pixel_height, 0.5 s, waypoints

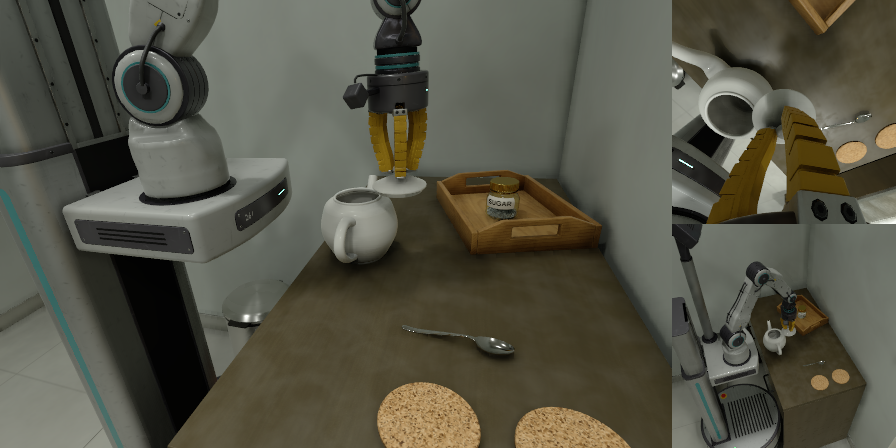R 86 174 583, 0 100 0, 82 0 -57, 16. Camera 346, -3 40 91, 100 8 0

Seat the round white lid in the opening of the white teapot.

R356167168500500500487
